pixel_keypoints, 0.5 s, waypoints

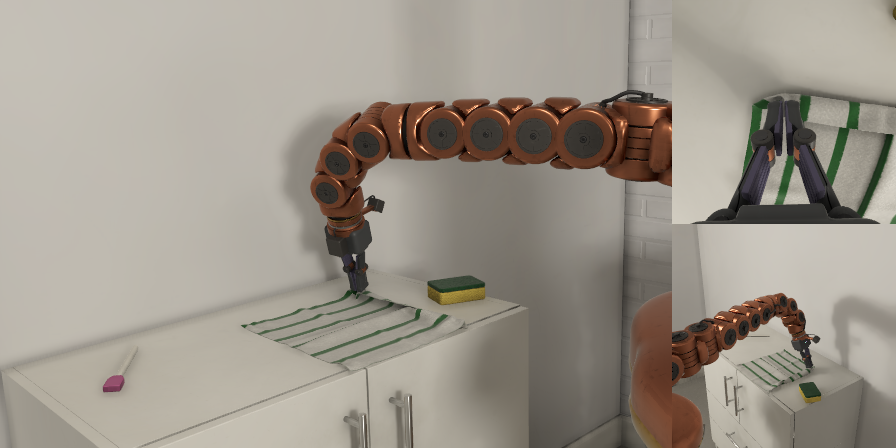R 43 110 1507, 19 83 52, 80 18 -57, 2. Camera 449, -5 -98 -20

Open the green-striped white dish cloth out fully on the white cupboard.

R535487546525574522530578521
